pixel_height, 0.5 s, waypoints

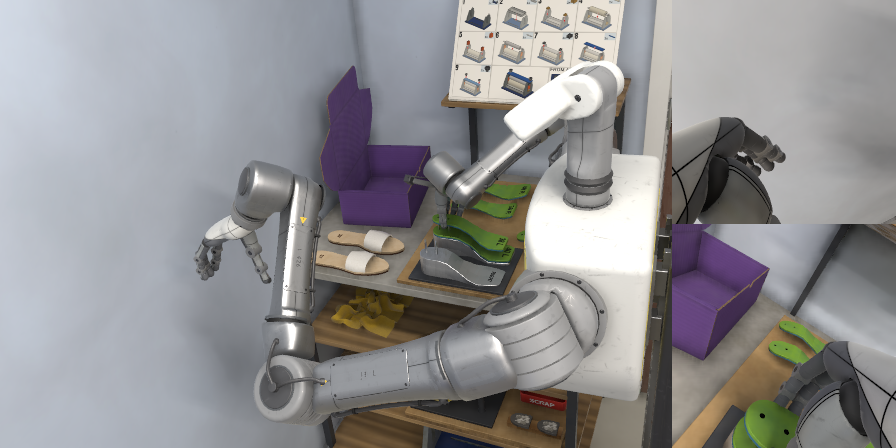R 144 1003 1594, -11 99 6, 41 -1 91, 34, tips 15 26 134, 25 76 135, 7 76 135, -11 76 131. L -296 765 1118, 0 100 0, 92 0 -39, 104, tips 9 10 133, 25 -112 135, 6 -113 135, -11 -113 131. Base. Camera 1119, -8 52 85, 99 14 0

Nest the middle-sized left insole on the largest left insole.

R445219109497500495491t498516496i499490498m500494498r500500500 L238270354500500500500 B500500500
